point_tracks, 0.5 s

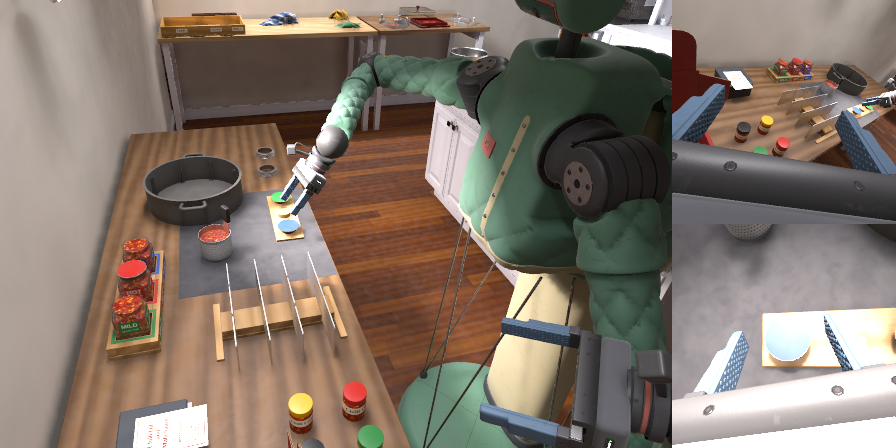R -130 -58 1319, -58 78 23, -40 -52 76, 76. L 188 162 529, -88 -11 46, 43 -61 67, 110. Base. Camera 784, 2 -83 -56
0: (313.0, 167.8, 1.291)
1: (294.3, 210.7, 1.282)
2: (283.3, 194.3, 1.355)
10: (625.9, 396.4, 0.474)
11: (512.0, 323.2, 0.573)
12: (490.1, 417.4, 0.486)
base: (0.000, 0.000, 0.000)

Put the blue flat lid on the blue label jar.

0: (315.8, 173.2, 1.300)
1: (297.2, 215.9, 1.291)
2: (286.1, 199.2, 1.363)
10: (625.6, 396.3, 0.474)
11: (511.8, 323.1, 0.573)
12: (489.9, 417.2, 0.486)
